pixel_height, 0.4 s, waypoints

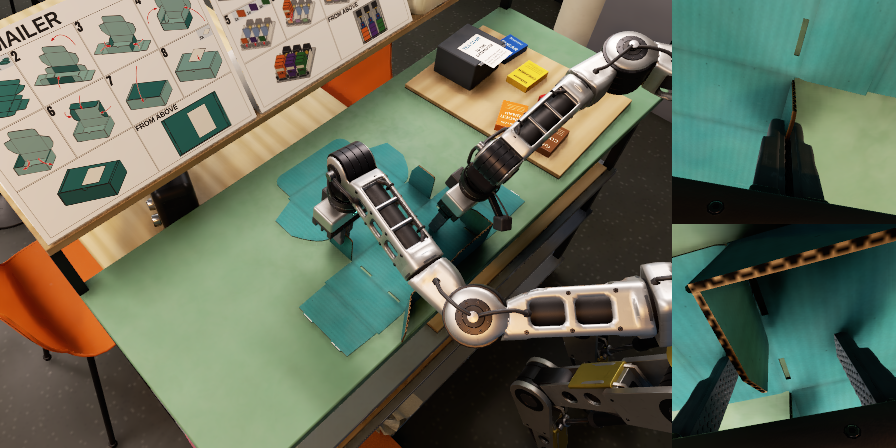R 224 908 683, -19 96 21, -75 0 -66, 80. L 8 871 605, -7 100 6, -73 -1 -68, 2. Base. Camera 925, 0 81 59, 100 0 0

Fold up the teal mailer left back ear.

R448218000499498499501 L341235053511499510498 B500500500
